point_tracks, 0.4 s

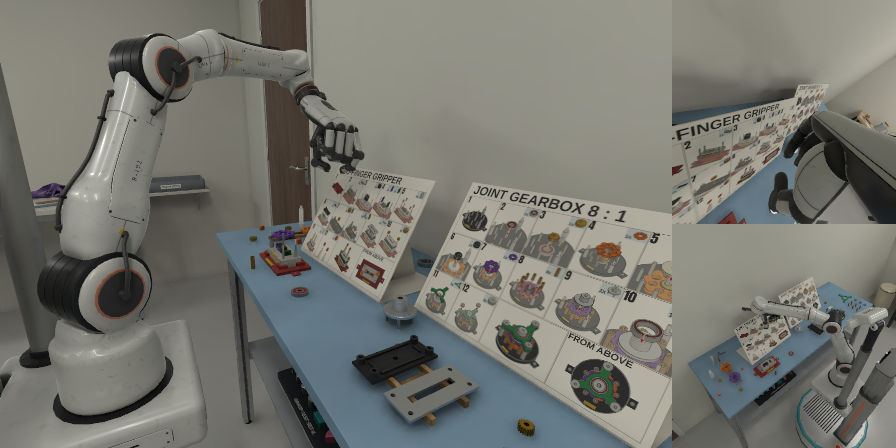R -5 -130 925, -7 98 21, 83 17 -53, 15, tips 24 41 155, 24 93 156, 9 61 105, -14 57 94, -30 55 85. Base. Camera 387, -1 -96 -26
0: (336.0, 124.5, 0.901)
1: (327.4, 171.9, 0.935)
2: (338.5, 173.2, 0.916)
3: (0.024, 0.041, 0.155)
4: (0.024, 0.093, 0.156)
5: (0.009, 0.061, 0.105)
6: (-0.014, 0.057, 0.094)
7: (-0.030, 0.055, 0.085)
base: (0.000, 0.000, 0.000)

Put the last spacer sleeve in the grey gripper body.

0: (379.0, 111.9, 0.850)
1: (365.9, 162.3, 0.872)
2: (380.1, 163.7, 0.864)
6: (-0.014, 0.057, 0.093)
